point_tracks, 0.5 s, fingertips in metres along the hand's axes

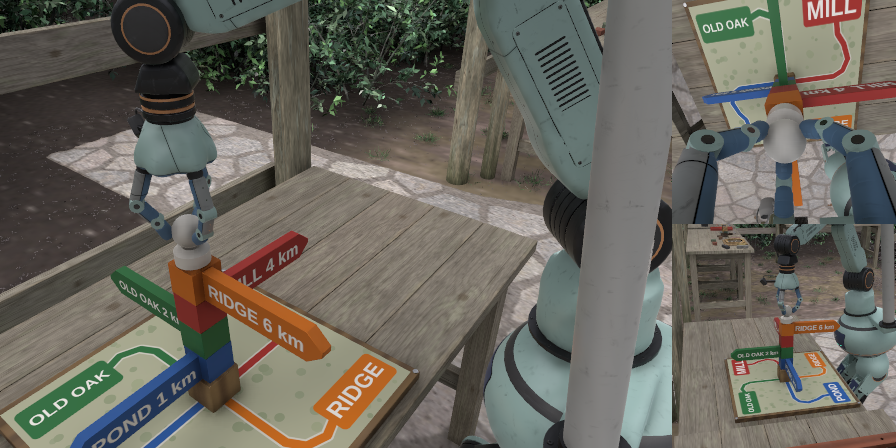R -193 4 680, -1 86 51, 96 -13 23, 35, tips 0 -25 146, 23 12 146, -22 13 146. Base. Camera 1434, 1 -85 -52
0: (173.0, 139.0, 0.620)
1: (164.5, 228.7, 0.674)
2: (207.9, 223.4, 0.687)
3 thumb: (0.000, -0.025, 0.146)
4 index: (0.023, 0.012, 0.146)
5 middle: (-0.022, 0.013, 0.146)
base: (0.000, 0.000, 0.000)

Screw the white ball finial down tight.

0: (172.7, 138.2, 0.619)
1: (169.9, 227.4, 0.675)
2: (202.4, 223.2, 0.685)
3 thumb: (0.000, -0.021, 0.145)
4 index: (0.017, 0.011, 0.144)
5 middle: (-0.017, 0.010, 0.144)
